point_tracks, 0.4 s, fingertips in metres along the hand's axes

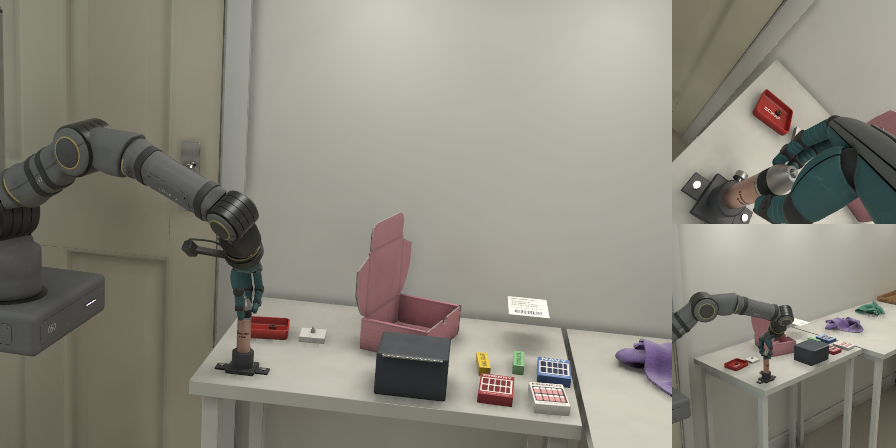R -155 146 1711, -5 97 23, 27 -21 94, 29, tips 13 18 105, 18 60 105, 4 60 105. Camera 1428, 6 -97 -24
0: (246.7, 240.7, 1.684)
1: (239.5, 312.6, 1.688)
2: (249.6, 304.3, 1.734)
3 thumb: (0.013, 0.018, 0.105)
4 index: (0.018, 0.060, 0.105)
5 middle: (0.004, 0.060, 0.105)

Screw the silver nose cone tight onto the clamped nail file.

0: (246.5, 241.6, 1.682)
1: (241.5, 313.8, 1.687)
2: (245.7, 304.6, 1.735)
5 middle: (0.003, 0.061, 0.105)
